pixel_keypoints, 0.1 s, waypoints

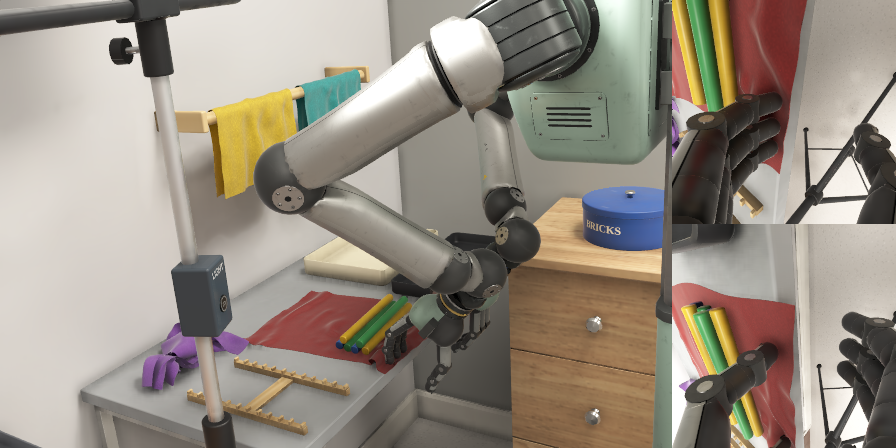R 204 183 1416, -48 66 58, 69 69 -22, 50, tips 0 -14 146, 23 54 147, 0 54 147, -23 54 147. L 118 230 1291, -47 66 59, 70 69 -21, 62, tips 0 69 145, 23 -11 147, 0 -11 147, -23 -11 147. Base. Camera 1393, -9 -95 -31

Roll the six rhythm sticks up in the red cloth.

R643583499595623498619660499t500502500i500500500m500500500r500500499 L605635500583719500552672499t500500500i500502499m500501500r500502499 B499500500
